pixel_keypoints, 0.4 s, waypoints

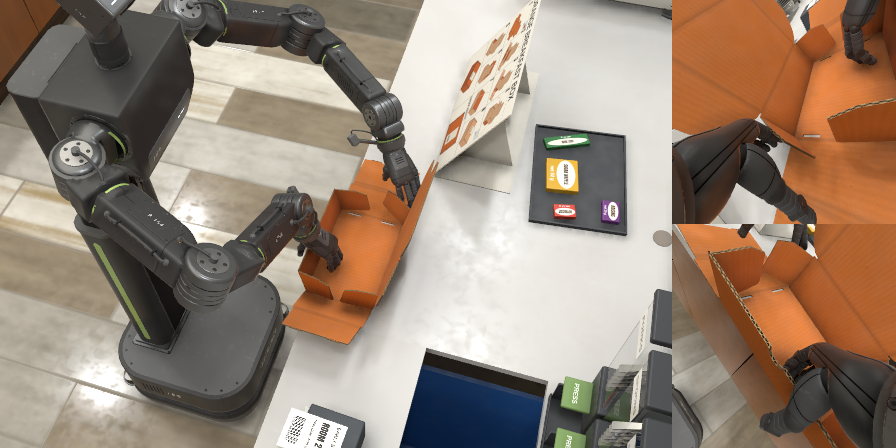R -45 71 1660, -28 52 80, 96 19 21, 55, tips 13 6 104, 17 73 105, 4 73 105, -11 73 102, -23 75 92. L 139 -73 1726, 3 56 83, -44 -74 51, 81, tips 13 10 103, 18 -87 105, 3 -90 105, -11 -90 102, -24 -88 86. Base. Camera 2323, -3 -56 -83

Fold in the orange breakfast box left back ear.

R495508505461544503496554505t500500501i502510499m499501500r500499500l500499500 L551445483537469483563513485t500500500i501498499m500501501r500500500l500501500 B500500500
